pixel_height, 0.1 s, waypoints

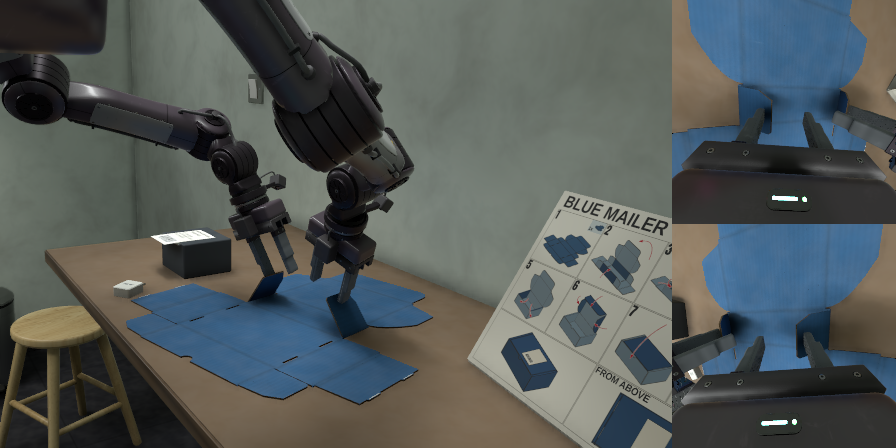R 3 351 1034, -15 91 39, 74 36 -57, 56. L -91 351 1114, 41 91 -7, 69 -36 -63, 56. Base. Camera 427, 1 23 97, 100 -4 0

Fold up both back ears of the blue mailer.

R344275104494501493500 L255249104512498514500 B500499500
